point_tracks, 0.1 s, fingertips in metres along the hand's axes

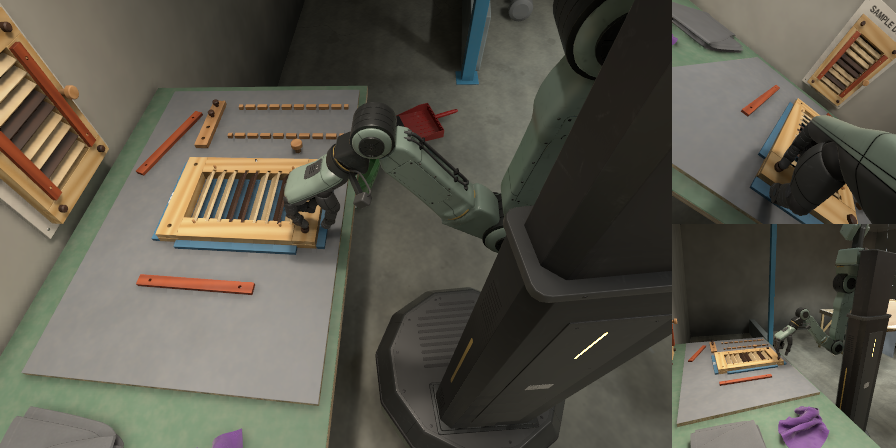R -45 -4 831, 9 58 81, -99 -4 14, 13, tips 19 33 148, 21 78 150, 8 52 89, -13 49 79. Base. Camera 746, -10 -58 -81
0: (304.9, 182.5, 0.734)
1: (321.3, 221.3, 0.829)
2: (305.7, 220.6, 0.833)
3 thumb: (0.019, 0.033, 0.148)
4 index: (0.021, 0.078, 0.150)
5 middle: (0.008, 0.052, 0.089)
6 ring: (-0.013, 0.049, 0.079)
base: (0.000, 0.000, 0.000)

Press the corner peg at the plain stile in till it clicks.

0: (306.6, 188.1, 0.748)
1: (323.2, 225.6, 0.843)
2: (307.5, 225.0, 0.848)
3 thumb: (0.020, 0.034, 0.148)
4 index: (0.020, 0.078, 0.150)
5 middle: (0.008, 0.052, 0.090)
